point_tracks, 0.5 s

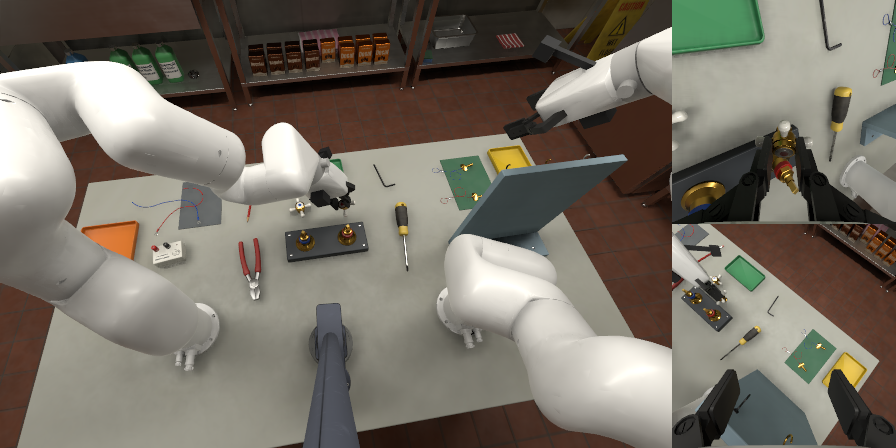R 358 -205 589, -41 6 91, 65 -68 34, 89. L 8 -62 811, 44 36 82, 90 -17 -40, 25. Camera 789, 0 -47 -88
0: (599.3, 85.4, 0.480)
1: (511.1, 131.7, 0.571)
2: (536.5, 99.0, 0.608)
10: (315.7, 177.0, 0.712)
11: (346.0, 197.5, 0.802)
12: (330.4, 201.0, 0.820)

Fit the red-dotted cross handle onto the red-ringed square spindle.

0: (599.3, 85.4, 0.480)
1: (511.1, 131.6, 0.571)
2: (536.5, 98.9, 0.608)
10: (323.3, 159.7, 0.677)
11: (342.7, 190.5, 0.774)
12: (335.1, 193.7, 0.776)
